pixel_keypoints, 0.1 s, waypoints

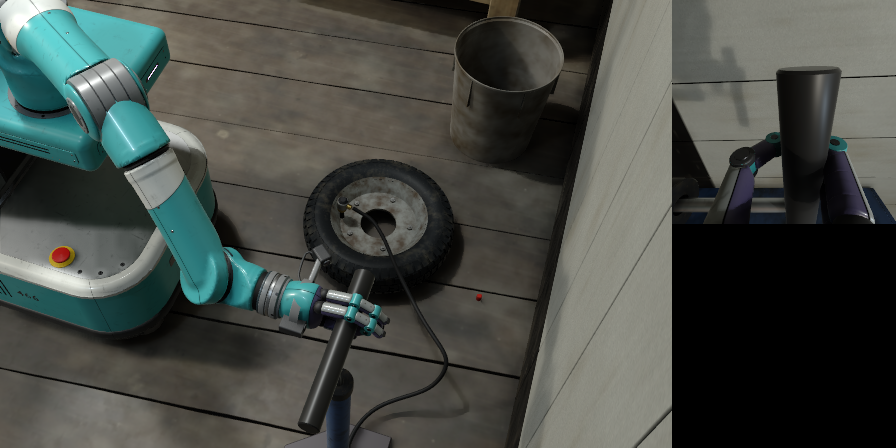R 51 133 1000, 94 28 -17, 2 -57 -82, 0, tips 0 5 117, 10 8 123, -10 8 123. Camera 1482, 0 -57 -82

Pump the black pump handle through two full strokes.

R453623514538668515539655511t500495502i500495499m500494499
